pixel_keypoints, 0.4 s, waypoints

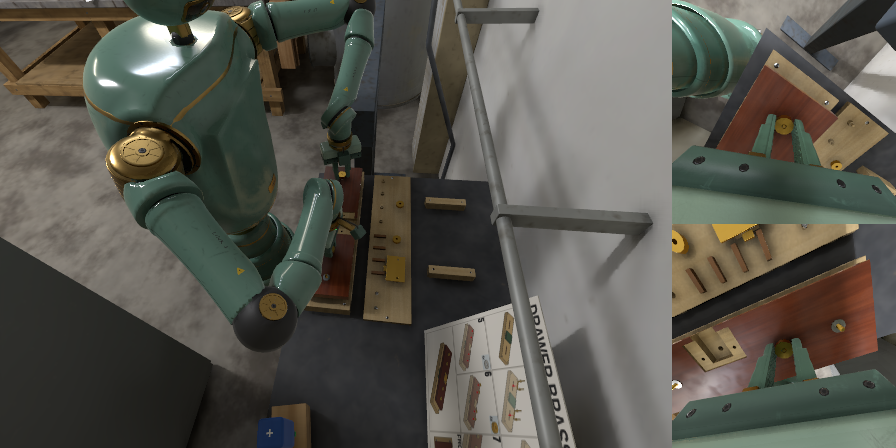R -15 63 836, 6 57 82, -28 80 -54, 23. L 19 -157 989, 6 57 82, 97 -24 10, 24. Base. Camera 811, -6 -57 -82

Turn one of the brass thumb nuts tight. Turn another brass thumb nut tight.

R489495501499531490487538511 L503379500510427491501420509
